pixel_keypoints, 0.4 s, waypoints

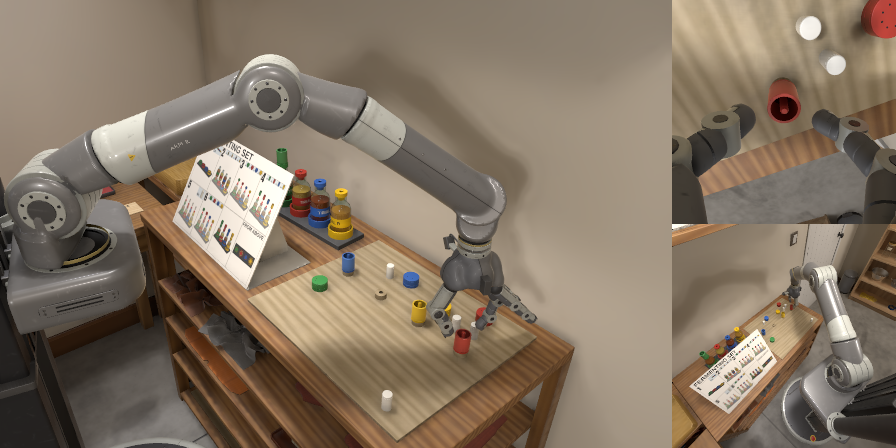R 256 197 1065, 3 86 51, 97 -15 18, 48, tips 0 -37 175, 30 123 158, 0 35 178, -30 124 157. Base. Camera 796, 1 -86 -50

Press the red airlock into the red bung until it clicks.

R630595517611669517639661515t500506500i500501499m500494500r500499500 B500500500
